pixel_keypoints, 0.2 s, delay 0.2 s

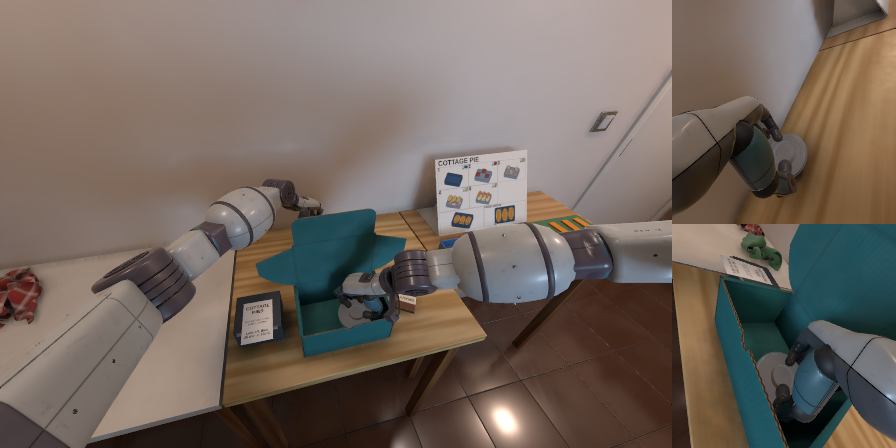R 60 246 717, 0 78 63, -82 -36 44, 22, tips 24 28 134, 25 86 135, 9 55 79. L -99 12 1011, 2 77 63, -53 55 -65, 23, tips 24 -29 134, 25 -87 135, 8 -56 79. Base. Head -7 39. Camera 681, 0 -78 -63

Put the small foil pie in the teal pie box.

R522588500527634497513621503t500498500i500501500m500500501 L472466501472507506477501496t500490497i501510497m500500500 B500500500
